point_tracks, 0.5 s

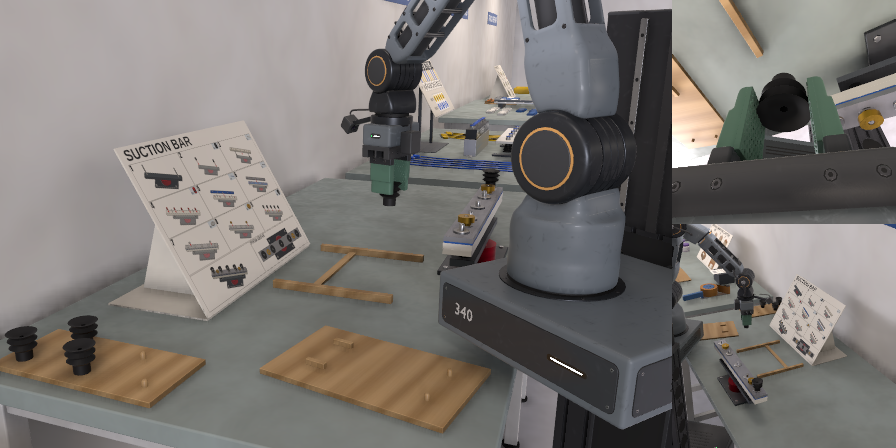R 92 -68 1092, -1 97 26, 60 -20 78, 37. Base. Camera 416, 0 -96 -27
0: (391.1, 112.1, 1.061)
1: (379.8, 185.9, 1.070)
2: (397.5, 180.8, 1.114)
base: (0.000, 0.000, 0.000)

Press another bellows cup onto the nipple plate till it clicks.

0: (442.1, 97.7, 1.163)
1: (436.4, 164.0, 1.187)
2: (441.8, 162.4, 1.203)
